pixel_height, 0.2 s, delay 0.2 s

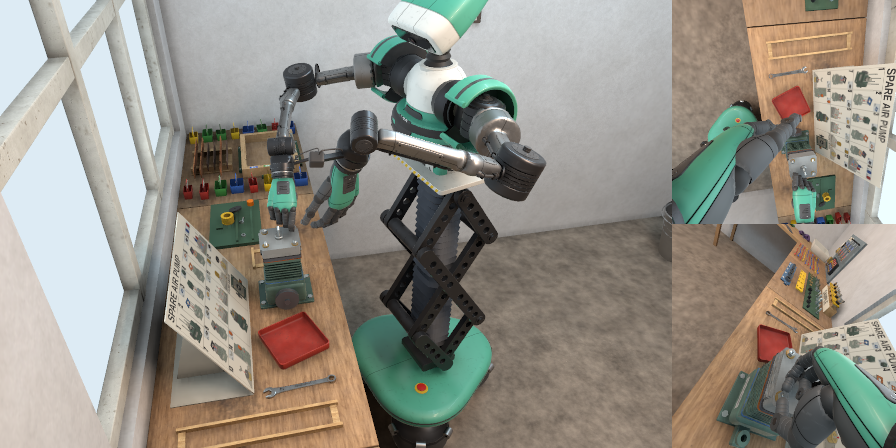R -154 863 1265, 0 100 0, 4 0 -100, 2, tips 18 34 106, 18 58 109, 6 44 66, -10 40 59, -21 40 54. L -76 606 1010, -64 41 65, -24 -91 34, 10, tips 69 -88 87, 29 -109 120, 5 -116 127, -18 -110 121, -41 -93 104. Base. Camera 1057, -2 56 83, 100 4 0

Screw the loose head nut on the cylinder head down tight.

R290226195499564501498t501508496i503488493m500500497r500501498l500501498 L309193450500500500499t499501500i500500500m500500500r500500500l500500500 B500500500
